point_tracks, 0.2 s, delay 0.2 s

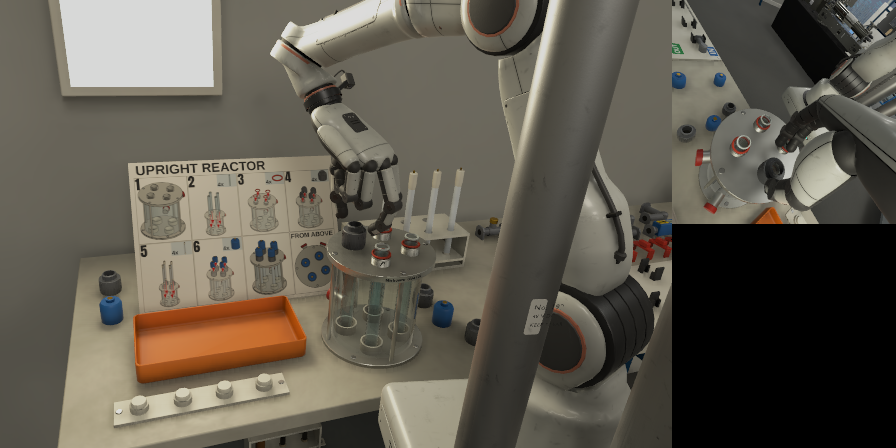R 41 -16 966, -7 90 42, 77 32 -55, 55, tips 21 29 177, 34 104 179, 9 107 179, -14 57 93, -30 56 84. Base. Camera 642, 7 -90 -42
0: (365.1, 148.1, 0.915)
1: (341.9, 207.3, 0.987)
2: (376.1, 220.6, 0.945)
3: (0.021, 0.029, 0.177)
4: (0.034, 0.104, 0.179)
5: (0.009, 0.107, 0.179)
6: (-0.014, 0.057, 0.093)
7: (-0.030, 0.056, 0.084)
base: (0.000, 0.000, 0.000)

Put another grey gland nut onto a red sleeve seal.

0: (411.8, 138.5, 0.909)
1: (388.5, 198.0, 0.986)
2: (418.7, 212.7, 0.935)
5: (0.009, 0.104, 0.177)
6: (-0.014, 0.058, 0.093)
7: (-0.030, 0.056, 0.083)
